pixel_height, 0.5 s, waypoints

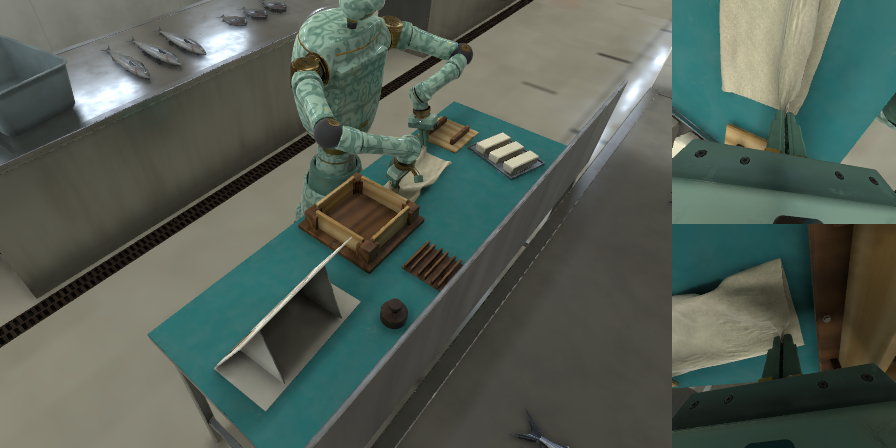R 219 1111 1303, -11 97 24, -67 10 -73, 2. L 365 1112 1567, 19 97 -18, -78 26 57, 2. Base. Camera 1162, 0 71 70, 100 0 0

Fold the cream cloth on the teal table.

R394188029505500505503 L424146031499500499501 B500500500
